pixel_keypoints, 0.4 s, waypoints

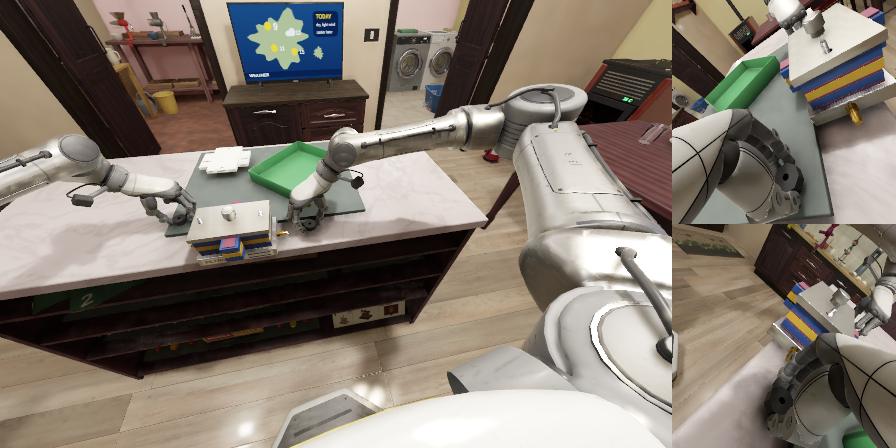R -74 -1 629, -1 69 72, -94 25 -25, 26, tips 15 29 134, 27 72 136, 6 70 135, -11 46 60. L -437 -16 627, 0 69 73, -86 37 -35, 26, tips 15 -27 134, 26 -71 136, 6 -69 135, -11 -47 60. Base. Head -19 46. Camera 469, 0 -70 -72

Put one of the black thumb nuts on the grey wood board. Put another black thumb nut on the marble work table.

R469448504483495505464502502t500498500i500503500m500503500r500500500 L320440505334497502355487506t500502500i499497500m500497500r500501500 B500500500 E500500
